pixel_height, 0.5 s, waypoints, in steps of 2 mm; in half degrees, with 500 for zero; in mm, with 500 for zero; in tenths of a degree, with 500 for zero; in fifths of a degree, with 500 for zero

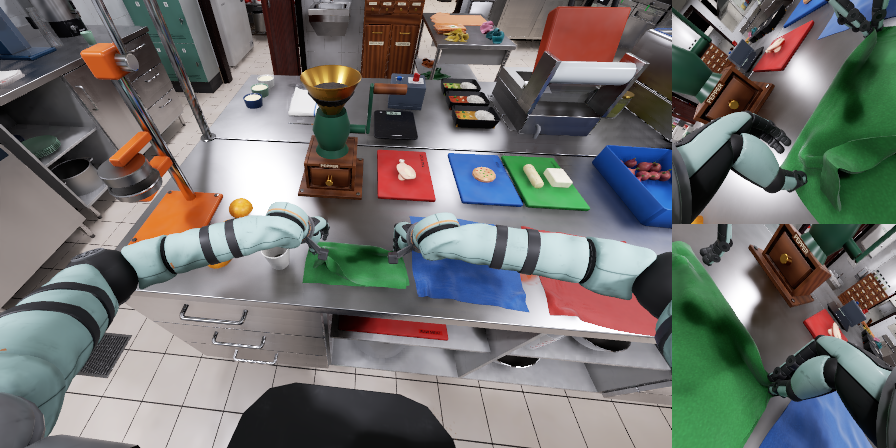R 155 540 370, 0 100 0, -13 0 99, 0, tips 12 32 105, 21 38 104, 4 42 106. L -48 540 388, 0 100 1, -38 1 -92, 36, tips 13 -15 105, 18 -64 105, 3 -64 106. Base. Head 6 46. Camera 1424, -1 77 64, 100 1 0

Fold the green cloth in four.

Rt503521491i495491496m500494496 L315234460499507499499t500500500i500500500m500499500 B500500500 E501500
